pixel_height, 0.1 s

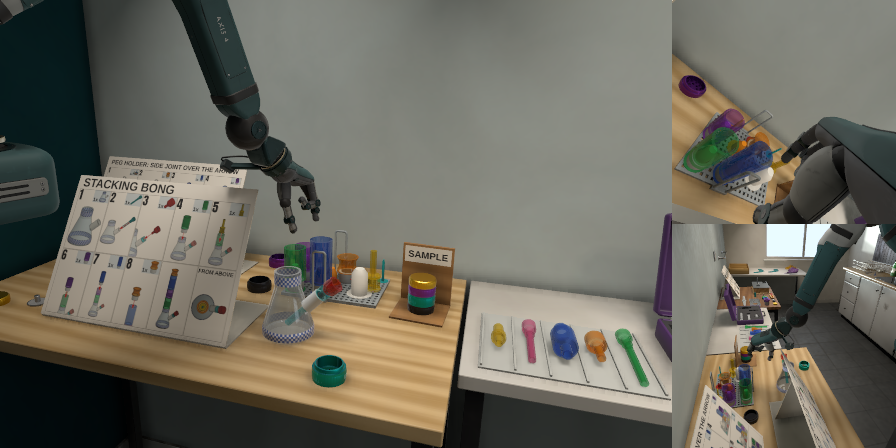R -60 274 994, 21 98 -3, 56 -10 82, 39, tips 15 10 124, 15 84 125, 6 43 74. Base. Camera 466, 0 27 96, 100 -2 0

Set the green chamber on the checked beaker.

R298221177504508516501t500500500i500501500m500500500 B500500500
